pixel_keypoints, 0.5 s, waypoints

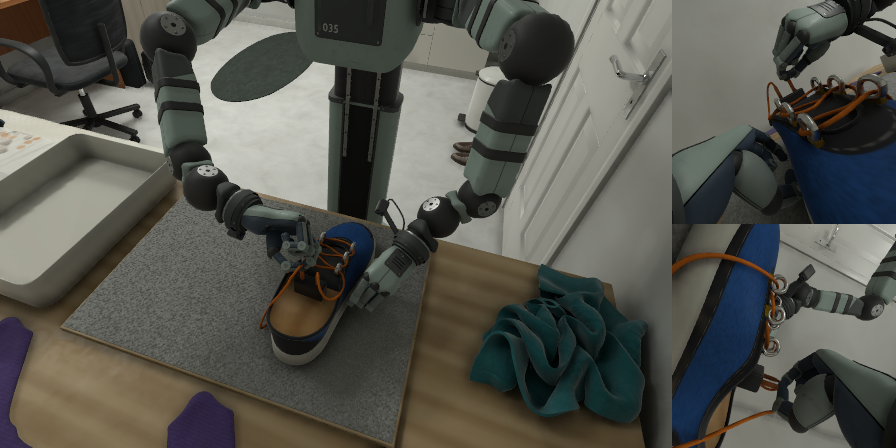R -47 69 555, 34 88 -32, 93 -36 1, 0, tips 12 37 90, 16 42 92, 6 38 53, -9 36 47. L 27 127 646, -58 69 44, 36 -27 89, 7, tips 14 -26 90, 15 -53 92, 6 -36 62, -8 -34 55. Base. Camera 582, 3 -71 -71

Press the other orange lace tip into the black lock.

R442471514459581518472573518t508524478i507476475m500500500r500499500 L561542499519606502512619496t500500500m500500499r500500500 B500500500
